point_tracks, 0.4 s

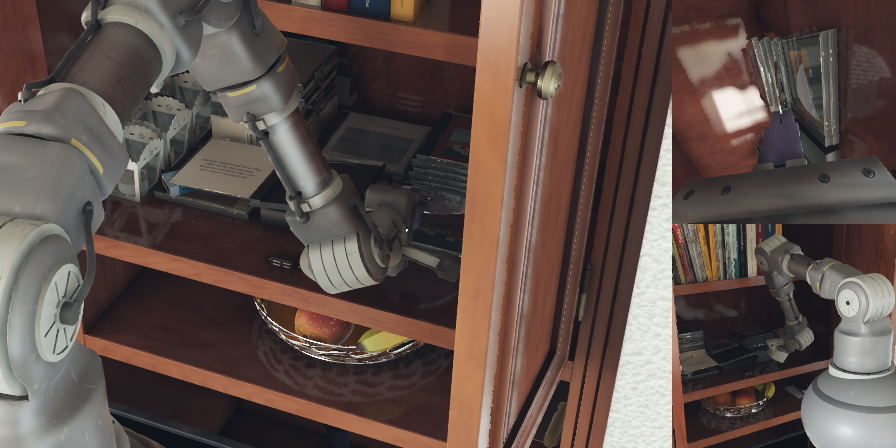R 94 -17 1362, 36 -22 90, -13 95 29, 0. Camera 858, 0 -81 -58
0: (380.1, 231.5, 1.254)
1: (413.6, 200.8, 1.359)
2: (411.1, 216.5, 1.365)

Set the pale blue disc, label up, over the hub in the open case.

0: (320.2, 191.7, 1.260)
1: (358.3, 163.6, 1.365)
2: (355.8, 180.4, 1.371)
